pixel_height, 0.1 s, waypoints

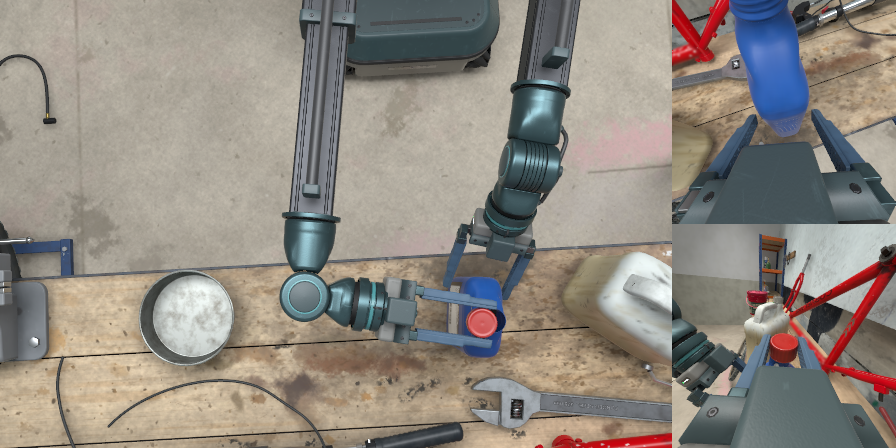R 191 885 -62, 99 7 -15, -15 0 -99, 39. L 215 1043 -14, -14 74 -66, -98 0 21, 80. Camera 1135, 0 100 8, 100 0 0

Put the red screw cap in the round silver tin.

R418324241501526505462 L480264091500500500500
